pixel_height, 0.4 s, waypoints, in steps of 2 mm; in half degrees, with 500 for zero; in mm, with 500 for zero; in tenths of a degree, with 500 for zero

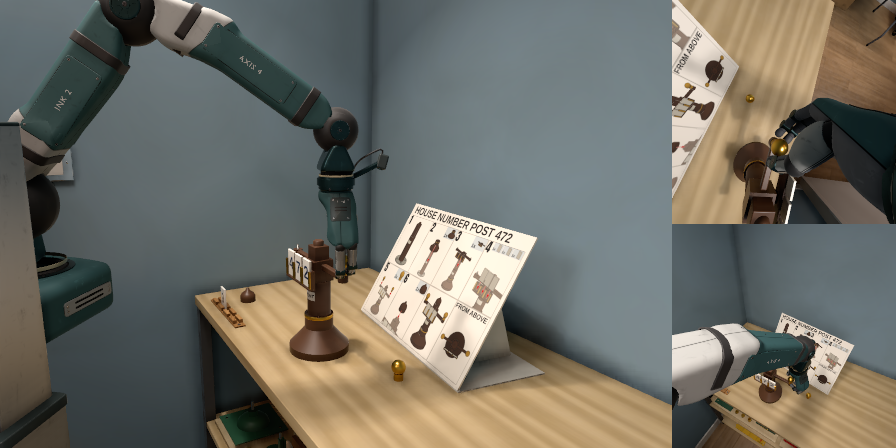R 13 242 891, -3 80 60, 4 60 -80, 31, tips 15 24 124, 24 70 125, 6 70 125. Base. Camera 1278, 0 19 98, 100 0 0

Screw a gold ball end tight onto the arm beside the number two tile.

R344259518500395500499t500500500i500501500m500500500 B500500500
